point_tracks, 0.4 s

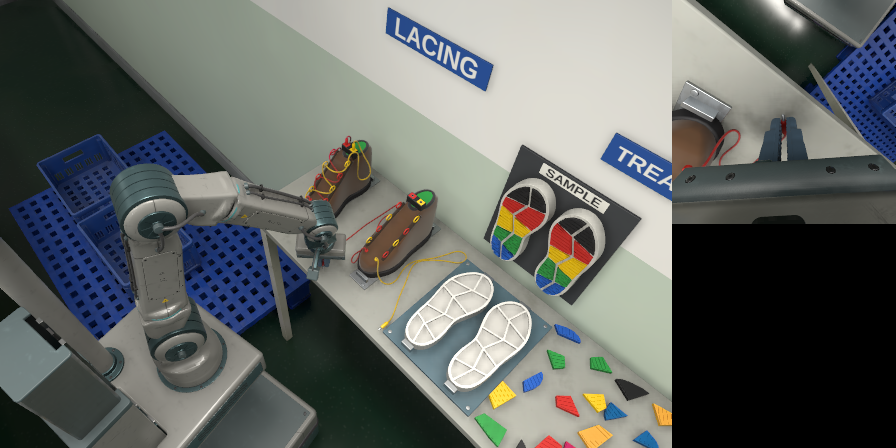R -31 92 1192, 3 44 90, -100 -5 5, 6. Camera 1034, 0 -61 -79
0: (319.7, 240.5, 1.084)
1: (327.7, 260.7, 1.191)
2: (317.1, 260.2, 1.193)

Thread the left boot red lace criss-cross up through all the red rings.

0: (318.6, 249.6, 1.089)
1: (328.4, 268.9, 1.196)
2: (313.8, 268.4, 1.198)
